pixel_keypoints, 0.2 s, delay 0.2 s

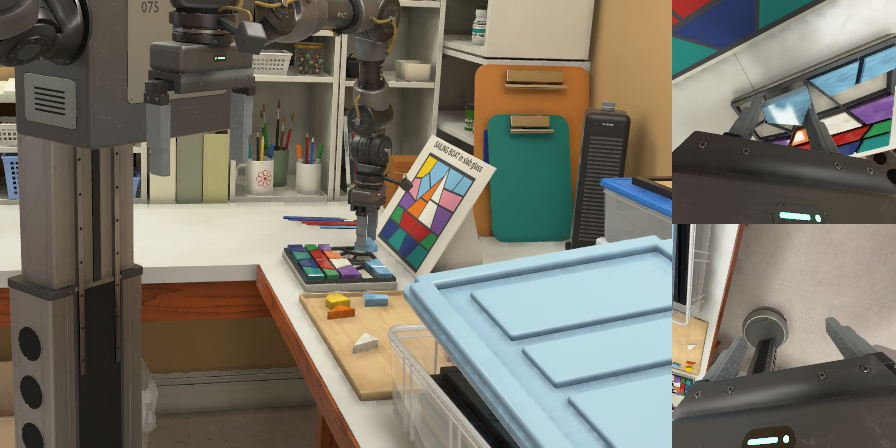R -144 -72 1056, -5 97 25, -59 18 -79, 110. L 70 33 2270, -5 97 25, -37 21 -90, 60. Base. Camera 673, 5 -97 -25

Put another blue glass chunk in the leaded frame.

R367230499 L532445500524527502534516498 B500500500
